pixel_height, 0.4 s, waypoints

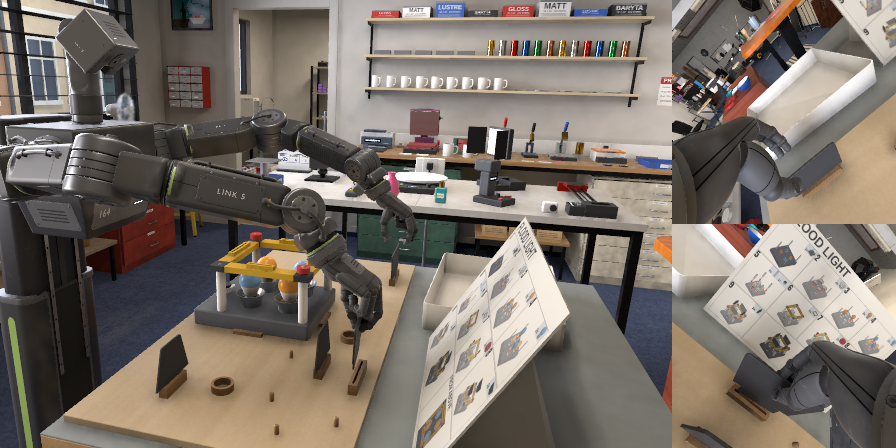R 47 359 740, 0 100 0, 97 0 -25, 0, tips 12 33 104, 21 43 106, 5 45 105, -8 34 51, -17 33 46. L 160 355 1200, 0 100 0, -97 0 26, 34, tips 12 -16 104, 19 -63 106, 5 -63 106, -8 -34 55, -18 -33 50. Base. Camera 476, 1 26 97, 100 -3 0

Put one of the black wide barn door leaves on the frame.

R345268182502503500500t502514495i497492497m500495498r500500497l500500498 L396238121500500500501t500500500m500499500r500500500l500500499 B500500500
